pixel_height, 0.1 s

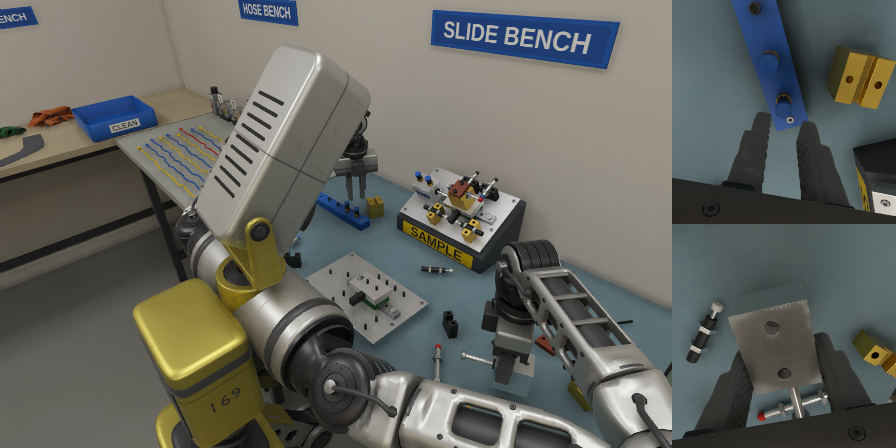R 239 579 436, 0 100 0, -40 0 -92, 45. L 21 563 987, 0 100 0, 99 0 17, 22. Base. Camera 659, -3 55 83, 100 6 0

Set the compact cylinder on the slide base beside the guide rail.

R473335097500456500490 L355194096500500500500 B500500500
